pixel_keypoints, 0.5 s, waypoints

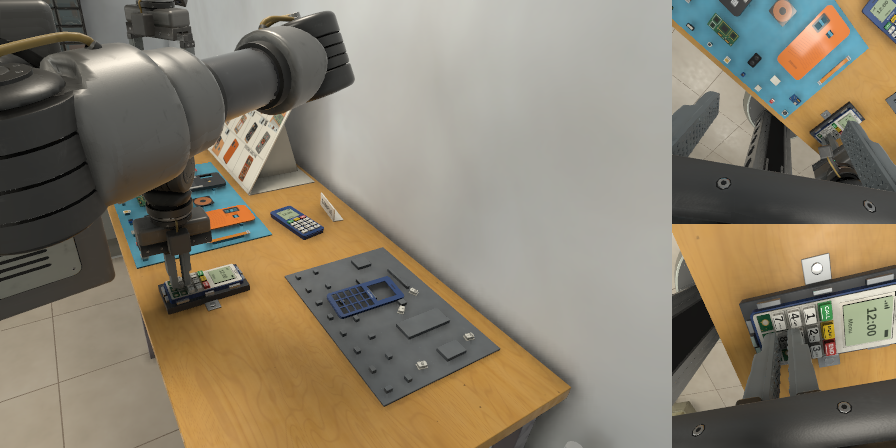R -271 94 784, -6 86 50, 86 -21 47, 9. L -323 -278 856, -6 86 51, 89 27 -36, 110. Base. Camera 1384, 5 -86 -51

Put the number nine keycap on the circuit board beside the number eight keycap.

R336483494334577493354569496 B500500500
